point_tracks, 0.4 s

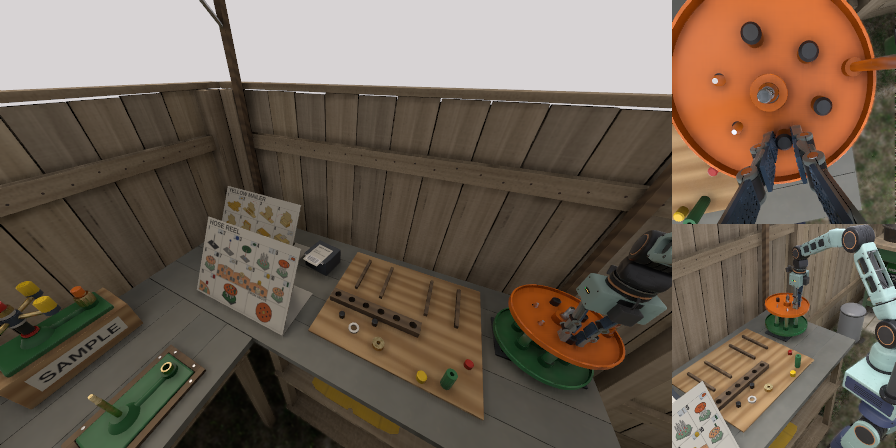R 598 281 564, 2 81 58, 91 23 -35, 20. Base. Camera 728, 0 -82 -57
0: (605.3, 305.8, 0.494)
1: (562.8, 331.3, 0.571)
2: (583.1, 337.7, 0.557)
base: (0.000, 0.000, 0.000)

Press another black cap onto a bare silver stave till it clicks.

0: (599.2, 310.6, 0.506)
1: (563.0, 336.9, 0.578)
2: (572.9, 340.1, 0.571)
